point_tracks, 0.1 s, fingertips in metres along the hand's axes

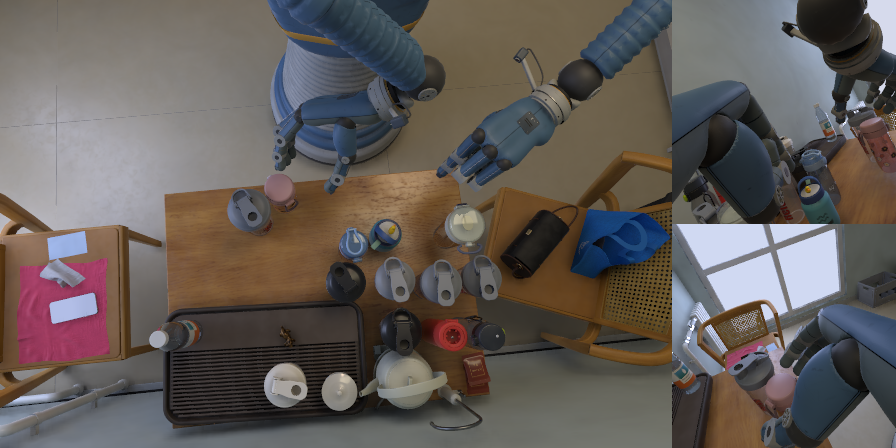R -63 -115 1001, -33 75 57, -89 -45 8, 92, tips 26 16 198, 37 134 199, 7 134 199, -22 135 194. L 244 -116 997, -58 48 66, 51 -42 75, 0, tips 37 -70 129, 32 -77 198, 10 -70 119, -18 -64 107. Camera 1205, 2 -17 -98
0: (323.6, 122.4, 0.933)
1: (329.0, 181.8, 0.997)
2: (283.8, 159.3, 1.006)
3 thumb: (0.026, 0.016, 0.198)
4 index: (0.037, 0.134, 0.199)
5 middle: (0.007, 0.134, 0.199)
6 ring: (-0.022, 0.135, 0.194)
10: (490.3, 136.3, 0.918)
11: (447.9, 168.2, 1.005)
12: (444.9, 171.2, 0.990)
13 thumb: (0.037, -0.070, 0.129)
14 index: (0.032, -0.077, 0.198)
15 middle: (0.010, -0.070, 0.119)
16 ring: (-0.018, -0.064, 0.107)

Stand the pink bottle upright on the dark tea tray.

0: (319.2, 114.0, 0.986)
1: (320.3, 170.3, 1.054)
2: (279.9, 145.0, 1.062)
10: (490.3, 136.2, 0.918)
11: (447.9, 168.2, 1.005)
12: (444.9, 171.2, 0.990)
13 thumb: (0.037, -0.071, 0.129)
14 index: (0.032, -0.077, 0.199)
